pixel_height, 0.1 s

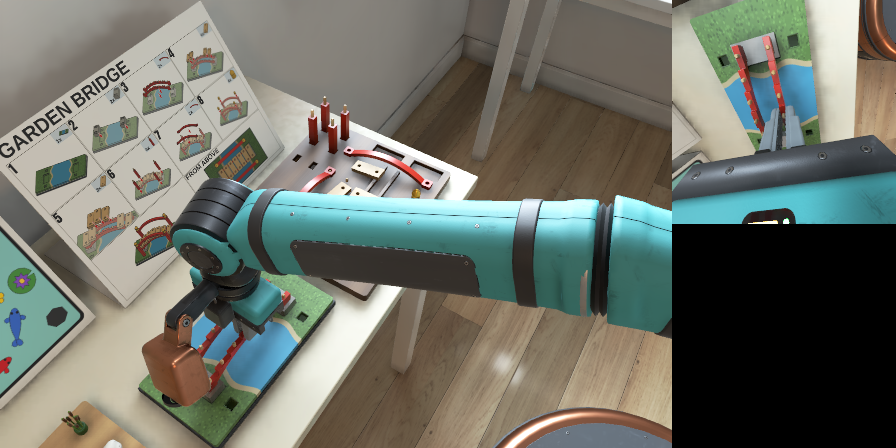R -128 707 377, -1 100 0, 82 1 -58, 7. Camera 786, -1 79 62, 100 1 0

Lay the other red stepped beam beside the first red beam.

R245326079500500500515
